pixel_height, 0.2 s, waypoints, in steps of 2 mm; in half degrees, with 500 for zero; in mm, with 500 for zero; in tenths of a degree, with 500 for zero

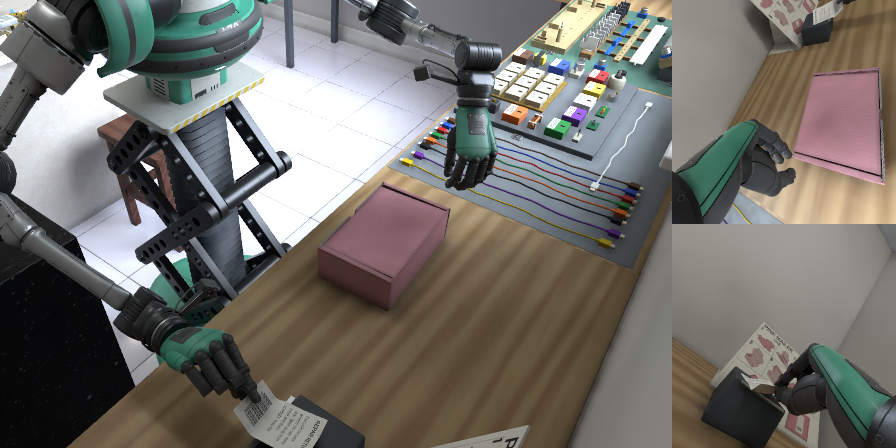R -102 668 400, 63 49 -60, 42 -87 -27, 0, tips 15 40 123, 20 49 125, 6 44 64, -10 41 57, -21 41 52. L 230 637 850, -14 98 15, -15 -17 97, 13, tips 15 -33 124, 21 -61 126, 4 -61 125, -13 -61 121, -28 -63 109. Base. Camera 1535, 1 67 75, 100 -2 0

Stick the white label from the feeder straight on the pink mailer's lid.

R243387440501500501500t501511496i500487495m500500499r499500500l501499501 L450176449500500500499t500499500i500500500m500502499r500500500l500499500 B500500500
